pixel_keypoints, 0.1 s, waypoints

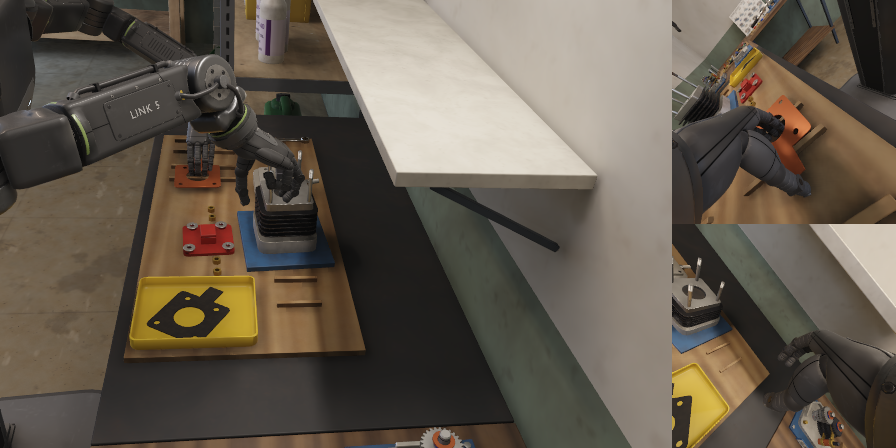R -101 -41 912, -10 84 54, 91 -15 40, 47, tips 13 10 104, 20 68 106, 6 69 105, -8 34 55, -18 33 50. L -331 -141 1506, -9 84 54, -11 -54 83, 73, tips 12 4 105, 18 -81 105, 4 -82 105, -11 -83 102, -23 -84 88. Base. Camera 751, 10 -84 -54

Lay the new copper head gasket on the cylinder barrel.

R433340500405460499453451501t500499500i500501500r500500500l500500499 L359341499361399496358424503t500493500i500508500m500507500r500507500l500502501 B500500500
